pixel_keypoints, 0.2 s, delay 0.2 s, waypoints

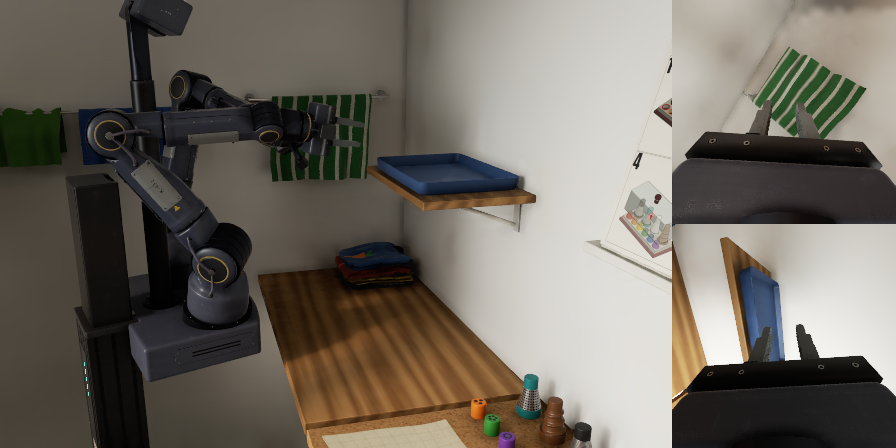R 46 -207 1436, 87 4 50, 17 -96 -22, 34. L -64 -223 1682, 40 0 92, -84 41 36, 34. Base. Camera 729, -1 -96 -27

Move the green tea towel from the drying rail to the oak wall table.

R472356501516382501520347501 L454366501466382501483368501 B494529608
